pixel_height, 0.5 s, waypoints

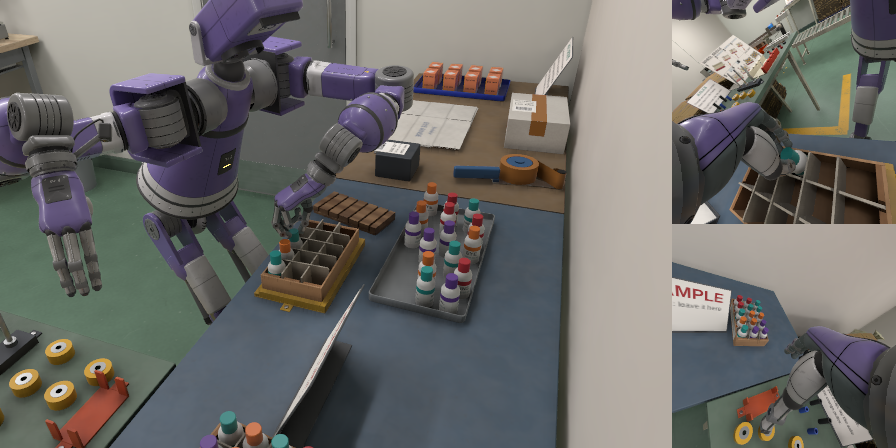R -379 467 647, 0 100 0, 40 0 -92, 96, tips 15 -12 123, 21 106 124, 4 106 125, -13 107 122. L -107 642 1002, -2 100 0, 94 2 33, 17, tips 15 -30 124, 24 -62 125, 6 -61 125, -10 -44 56. Base. Camera 741, -1 53 85, 100 2 0

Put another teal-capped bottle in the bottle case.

R089261274501499499500 L293228100500500501506t500503500i500497500m500497500r500501500 B500499500
